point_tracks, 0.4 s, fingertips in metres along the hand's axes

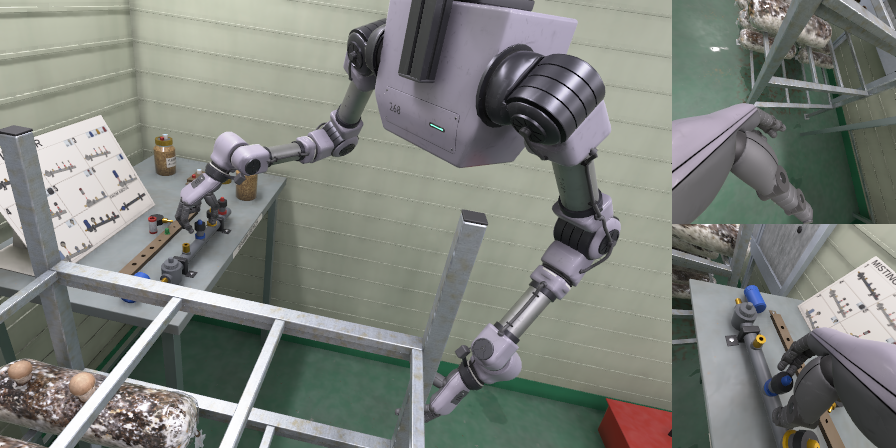R -362 3 1129, -7 86 51, -86 21 -46, 47, tips 4 12 123, 23 74 125, 5 74 125, -11 40 66, -27 38 59. L 170 385 994, -73 3 68, 30 -89 35, 96, tips 15 12 123, 26 -105 124, 5 -106 125, -16 -106 122, -40 -102 103. Base. Camera 1546, 13 -87 -48
0: (194.8, 183.7, 1.067)
1: (212.1, 221.6, 1.145)
2: (186.6, 226.9, 1.113)
3 thumb: (0.004, 0.012, 0.123)
4 index: (0.023, 0.074, 0.125)
5 middle: (0.005, 0.074, 0.125)
6 ring: (-0.011, 0.040, 0.066)
7 little: (-0.027, 0.038, 0.059)
10: (454.3, 399.5, 0.913)
11: (412.9, 361.6, 1.015)
12: (401.2, 412.1, 0.974)
13 thumb: (0.015, 0.012, 0.123)
14 index: (0.026, -0.105, 0.124)
15 middle: (0.005, -0.106, 0.125)
16 ring: (-0.016, -0.106, 0.122)
17 little: (-0.040, -0.102, 0.103)
base: (0.000, 0.000, 0.000)

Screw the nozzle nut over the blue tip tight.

0: (198.7, 182.1, 1.069)
1: (210.9, 221.2, 1.143)
2: (188.8, 225.5, 1.110)
3 thumb: (0.015, 0.020, 0.124)
10: (454.1, 399.3, 0.913)
11: (412.7, 361.5, 1.015)
12: (401.1, 411.9, 0.974)
